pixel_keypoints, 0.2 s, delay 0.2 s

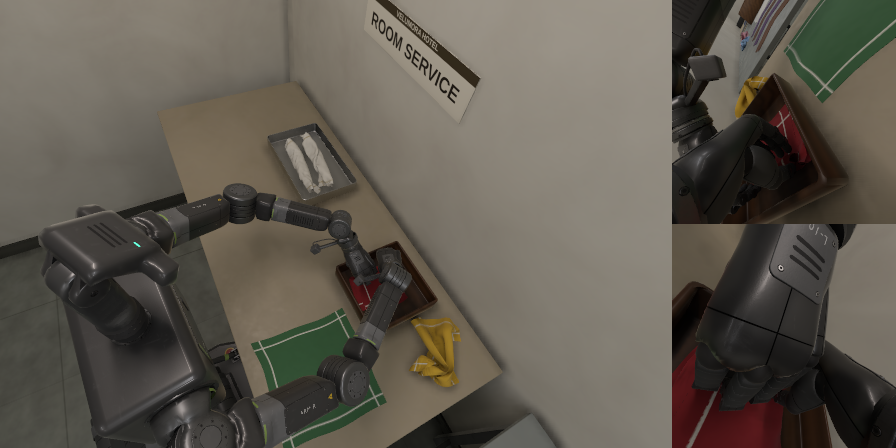R 165 152 1172, 14 46 88, -11 -87 48, 17, tips 14 30 125, 21 62 125, 4 62 125, -13 63 122, -28 65 109. L 77 177 1145, 14 47 87, -48 -74 47, 15, tips 15 -31 125, 21 -61 126, 4 -62 125, -13 -62 122, -28 -64 109. Base. Camera 1875, 8 -56 -82

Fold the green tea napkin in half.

R547541487549571486547551490t500496500i500504500m500504500r500504500l500504500 L520553486519566490525582485t500504500i500495500m500495500r500495500l500495500 B500500500
